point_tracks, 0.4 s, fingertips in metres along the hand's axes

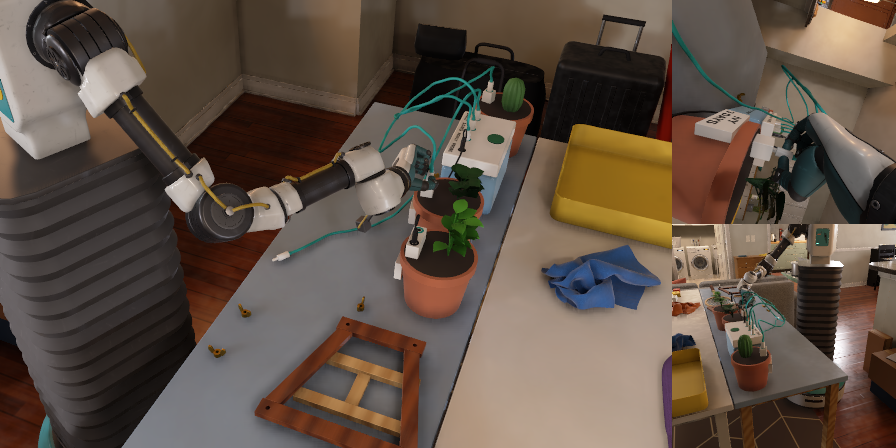R 211 -104 1510, 86 9 50, -29 -72 63, 1, tips 17 35 106, 19 57 108, 7 45 63, -10 43 56, -22 41 51. Base. Camera 1844, 2 -77 -63
0: (387.4, 167.0, 1.450)
1: (435.6, 177.7, 1.503)
2: (432.0, 171.2, 1.516)
3 thumb: (0.017, 0.035, 0.106)
4 index: (0.019, 0.057, 0.108)
5 middle: (0.007, 0.045, 0.063)
6 ring: (-0.010, 0.043, 0.056)
7 little: (-0.022, 0.041, 0.051)
base: (0.000, 0.000, 0.000)

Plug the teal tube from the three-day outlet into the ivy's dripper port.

0: (387.6, 172.2, 1.455)
1: (434.7, 182.6, 1.511)
2: (431.3, 176.0, 1.523)
3 thumb: (0.023, 0.062, 0.085)
4 index: (0.025, 0.032, 0.088)
5 middle: (0.007, 0.044, 0.062)
6 ring: (-0.010, 0.043, 0.055)
7 little: (-0.021, 0.041, 0.051)
